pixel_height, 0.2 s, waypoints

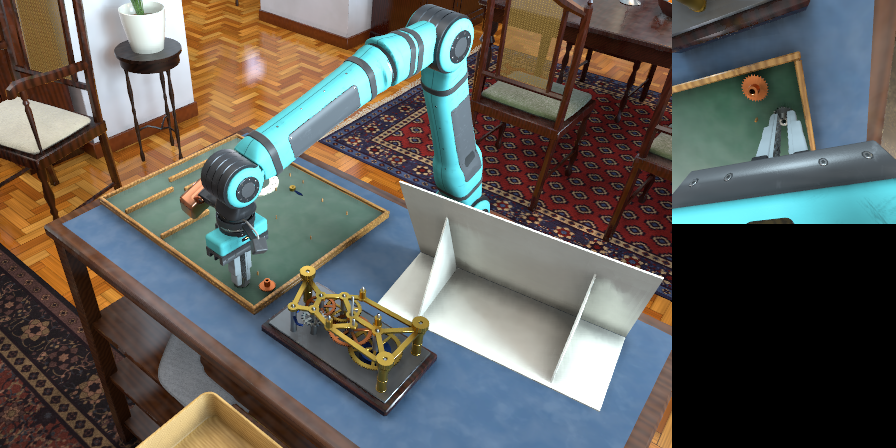R -159 789 850, 0 100 0, -67 0 -75, 11. Base. Camera 820, 2 61 79, 100 -3 0

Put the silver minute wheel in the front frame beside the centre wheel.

R240267050500500500490 B500500500
